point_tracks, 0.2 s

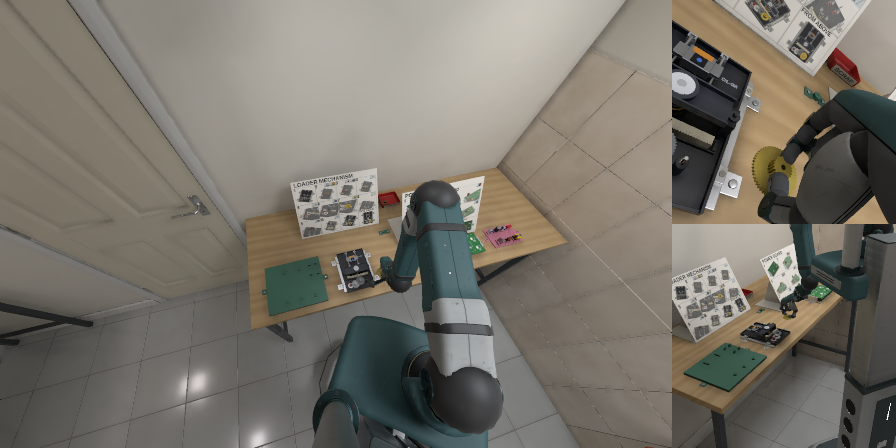R 206 214 995, 0 56 83, 4 -83 56, 4, tips 18 33 106, 18 59 108, 7 45 62. Base. Head 20 56. Camera 1004, 0 -55 -83
0: (386.4, 260.0, 0.895)
1: (381.5, 273.9, 0.988)
2: (381.1, 268.7, 1.002)
3: (0.018, 0.033, 0.106)
4: (0.018, 0.059, 0.108)
5: (0.007, 0.045, 0.062)
base: (0.000, 0.000, 0.000)
head: (0.356, 0.983)

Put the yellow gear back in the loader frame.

0: (375.0, 263.4, 0.887)
1: (371.4, 276.6, 0.981)
2: (370.6, 272.2, 0.992)
3: (0.019, 0.037, 0.104)
4: (0.019, 0.054, 0.106)
